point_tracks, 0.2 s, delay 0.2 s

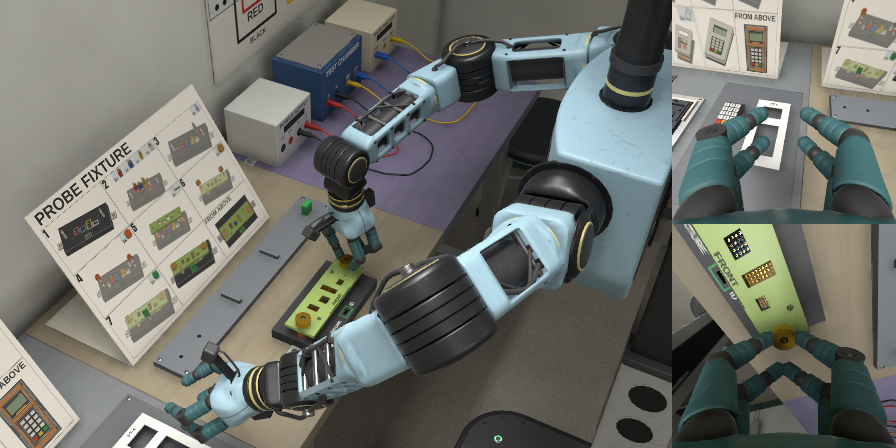R 33 52 1457, 11 68 73, -62 -52 58, 19, tips 18 -17 131, 19 18 131, -19 5 127, -19 -6 127. L -207 253 1167, -77 25 58, 33 -63 70, 32, tips 19 24 131, 19 -24 131, -19 -24 131, -19 24 131. Base. Camera 1080, 0 -74 -67
0: (346.8, 205.1, 1.370)
1: (360.5, 258.4, 1.446)
2: (346.6, 246.4, 1.468)
3: (0.018, -0.017, 0.131)
4: (0.019, 0.018, 0.131)
5: (-0.019, 0.005, 0.127)
6: (-0.019, -0.006, 0.127)
10: (249.1, 390.0, 1.097)
11: (197.0, 387.1, 1.186)
12: (180.3, 416.0, 1.149)
13: (0.019, 0.024, 0.131)
14: (0.019, -0.024, 0.131)
15: (-0.019, -0.024, 0.131)
16: (-0.019, 0.024, 0.131)
base: (0.000, 0.000, 0.000)

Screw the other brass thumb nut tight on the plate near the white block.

0: (345.9, 206.2, 1.369)
1: (351.5, 264.2, 1.436)
2: (356.7, 255.7, 1.451)
3: (0.019, 0.003, 0.123)
4: (0.019, -0.010, 0.118)
5: (-0.019, -0.008, 0.120)
6: (-0.019, 0.007, 0.120)
10: (248.7, 390.2, 1.098)
11: (196.7, 387.3, 1.186)
12: (180.0, 416.3, 1.149)
13: (0.019, 0.025, 0.131)
14: (0.019, -0.025, 0.131)
15: (-0.019, -0.023, 0.131)
